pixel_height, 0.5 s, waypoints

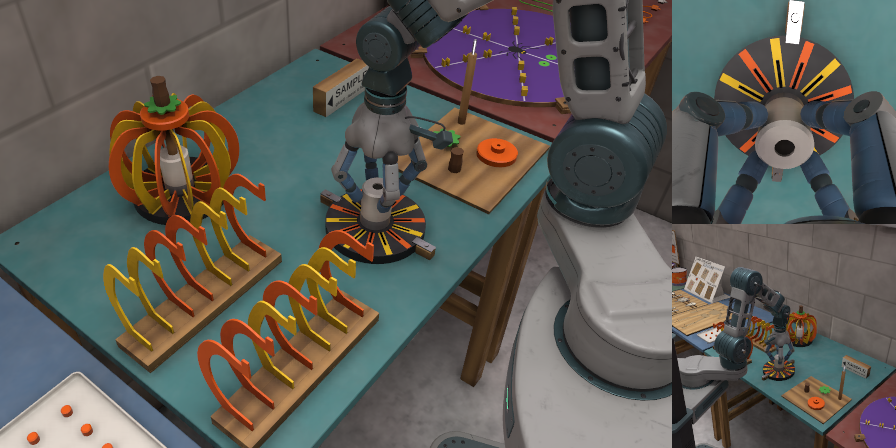R 72 663 786, -1 100 -1, -98 -1 -22, 48, tips 0 -33 157, 33 0 157, 0 34 158, -34 0 157. Base. Camera 748, 0 69 73, 100 -1 0

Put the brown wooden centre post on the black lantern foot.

R377188086500500500517t500491500i509500500m500508500r492500500 B500500500
